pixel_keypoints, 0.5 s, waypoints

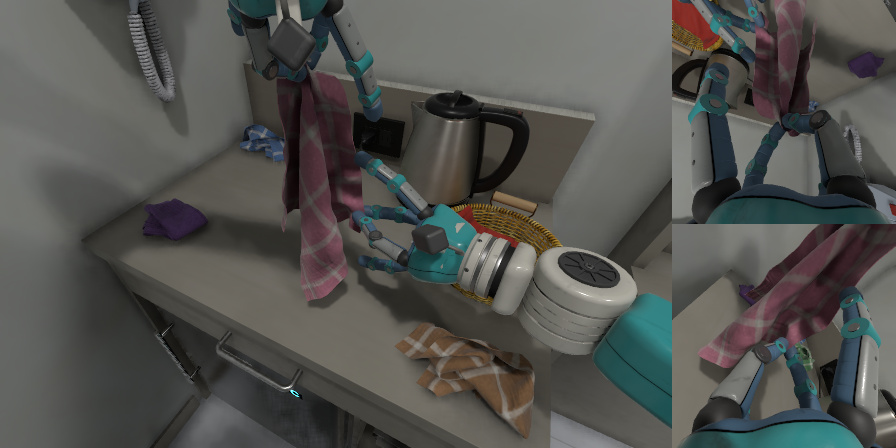R 34 -8 385, -78 -34 52, 62 -52 59, 0, tips 0 -2 125, 76 0 122, 0 6 127, -75 0 122. L -29 -140 282, 3 27 96, -61 77 -20, 0, tips 0 7 120, 76 0 122, 0 -6 119, -75 0 121. Base. Head 13 41. Camera 532, 0 -75 -66

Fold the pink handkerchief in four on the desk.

R628528474522493492532479493t500522485i500500500m500468477r500500500 L407084539444275514461248519t500490494i500500500m500516490r500500500 B500500500 E501500
